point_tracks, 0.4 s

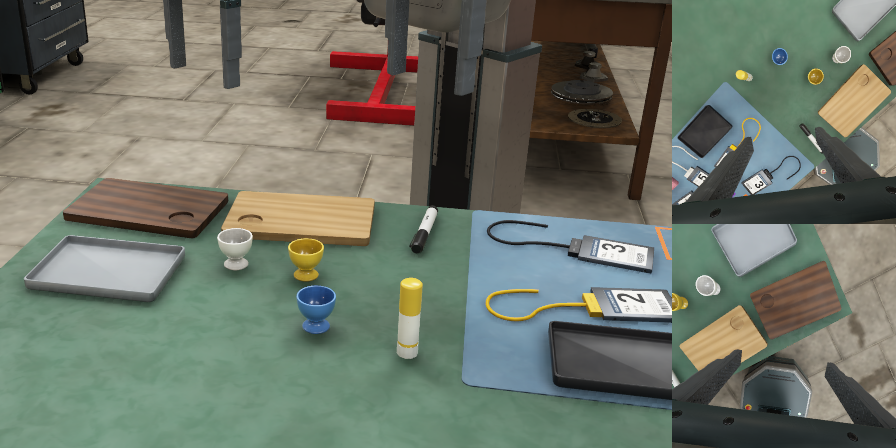R -202 -236 1282, -2 89 45, -69 -34 64, 128. L 112 -180 1003, -1 89 45, -69 -34 64, 95. Camera 580, 1 -89 -45
0: (198.3, -11.9, 1.228)
1: (232.5, 79.1, 1.235)
2: (175.4, 57.9, 1.330)
10: (435.5, -31.2, 0.949)
11: (393.2, 61.9, 1.040)
12: (466.7, 83.3, 0.966)

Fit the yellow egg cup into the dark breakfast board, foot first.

0: (176.9, -17.2, 1.261)
1: (210.3, 71.5, 1.268)
2: (156.1, 51.4, 1.363)
10: (363.7, 39.9, 0.994)
11: (333.8, 124.8, 1.080)
12: (389.6, 146.1, 1.017)
